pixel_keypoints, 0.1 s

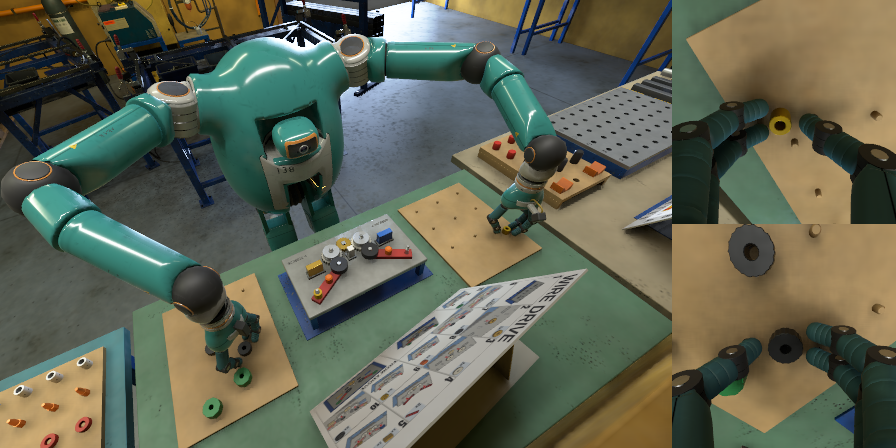R -193 259 640, 7 67 73, 29 -72 63, 36, tips 0 -27 145, 12 26 147, -12 26 147. L 446 11 803, 7 67 74, -100 7 3, 24, tips 0 21 145, 12 -21 147, -12 -20 147. Base. Camera 650, -7 -67 -74

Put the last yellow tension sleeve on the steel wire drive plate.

R388646500400705497414662503t500500500i500500500m500500500 L685454500661506500674504501t500495500i500505500m500505500 B500500500
